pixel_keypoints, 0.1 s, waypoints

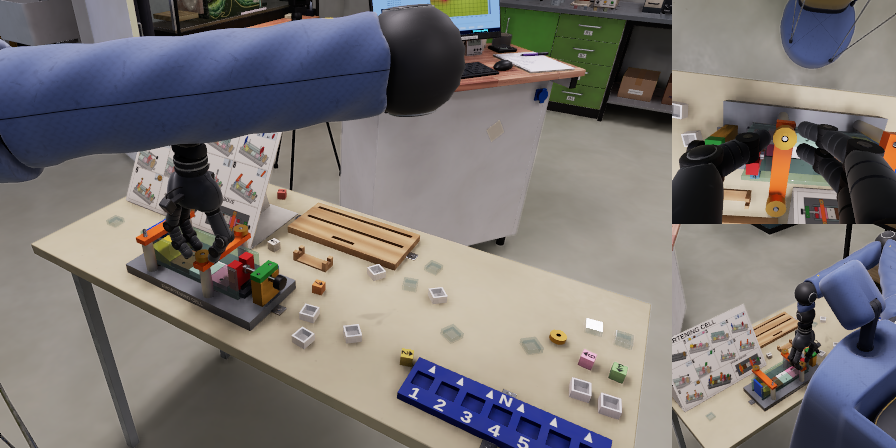R -266 50 1015, -4 84 55, -88 -29 38, 32, tips 0 -28 176, 15 26 178, -15 27 178. Base. Camera 727, 2 -85 -53

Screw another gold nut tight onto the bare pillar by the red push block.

R361459503379536513355536490t500501500i500499500m500500500 B500500500
